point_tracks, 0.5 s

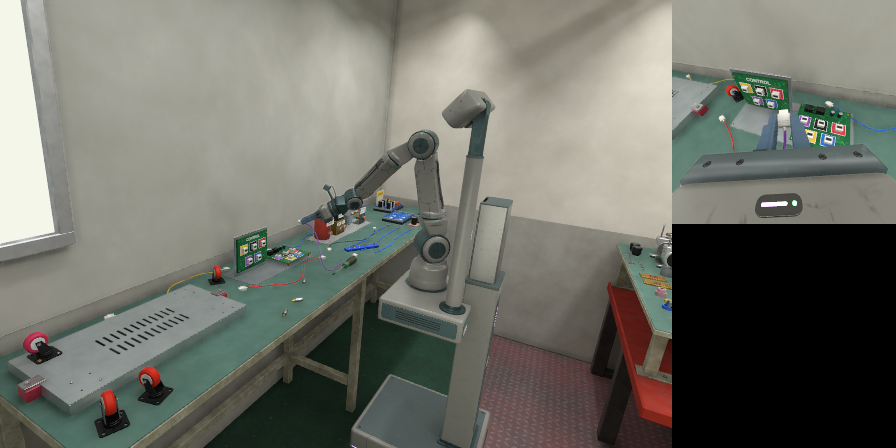R -130 -15 1630, -90 38 23, 14 -26 96, 18. Base. Camera 658, 6 -96 -28
0: (329.5, 208.2, 1.602)
1: (302.7, 220.6, 1.612)
2: (304.6, 218.3, 1.648)
base: (0.000, 0.000, 0.000)

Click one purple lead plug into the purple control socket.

0: (329.4, 208.1, 1.603)
1: (303.1, 219.9, 1.621)
2: (304.1, 218.7, 1.640)
